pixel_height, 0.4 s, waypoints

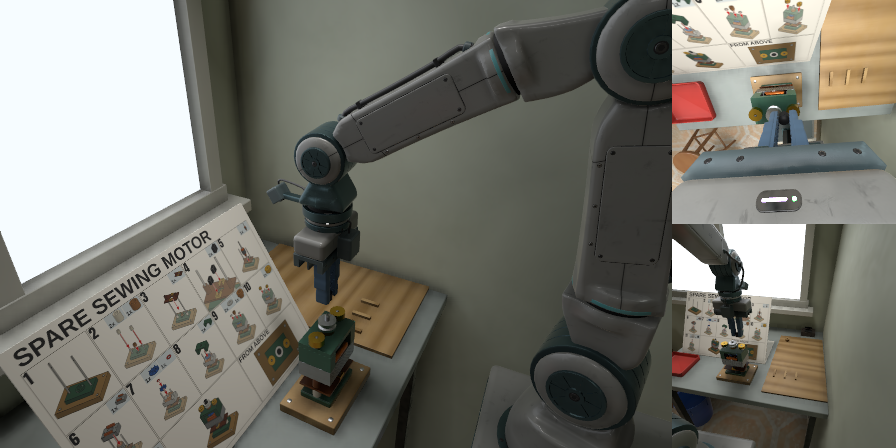R -8 429 560, 0 100 1, 46 0 89, 15. Base. Camera 626, 1 48 87, 100 -1 0

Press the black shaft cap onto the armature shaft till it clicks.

R326297201499500500485 B500500500
